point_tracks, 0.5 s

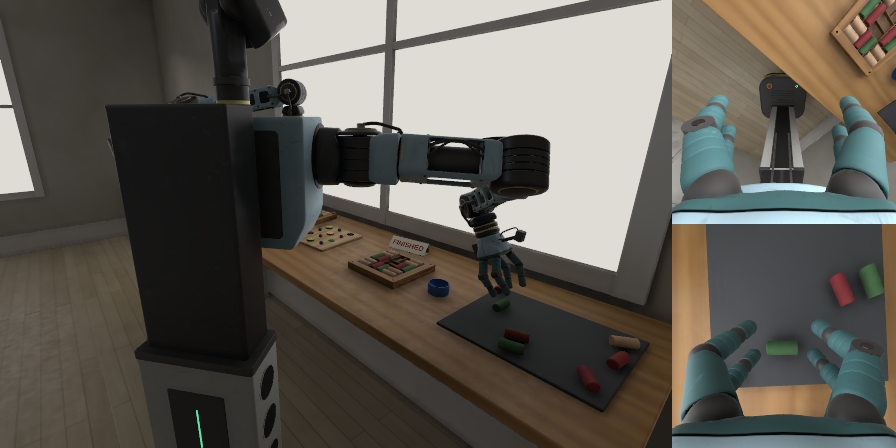R 426 155 875, 29 95 -14, -81 17 -56, 56, tips 19 -36 131, 19 36 131, -19 36 131, -19 -36 131. L -116 -138 1000, 0 96 29, 98 6 -20, 112, tips 19 66 131, 19 -66 131, -19 -66 131, -19 66 131. Base. Camera 1283, 0 -96 -29
0: (489.3, 239.5, 0.891)
1: (514.3, 281.4, 0.896)
2: (497.9, 289.6, 0.854)
3: (0.019, -0.036, 0.131)
4: (0.019, 0.036, 0.131)
5: (-0.019, 0.036, 0.131)
6: (-0.019, -0.036, 0.131)
10: (292.5, 130.8, 0.965)
11: (316.4, 175.2, 0.986)
12: (272.2, 173.7, 1.013)
13: (0.019, 0.066, 0.131)
14: (0.019, -0.066, 0.131)
15: (-0.019, -0.066, 0.131)
16: (-0.019, 0.066, 0.131)
base: (0.000, 0.000, 0.000)

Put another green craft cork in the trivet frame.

0: (490.9, 246.0, 0.893)
1: (516.0, 287.7, 0.898)
2: (499.8, 296.4, 0.855)
6: (-0.019, -0.035, 0.130)
10: (292.4, 130.9, 0.965)
11: (316.4, 175.2, 0.987)
12: (272.2, 173.7, 1.014)
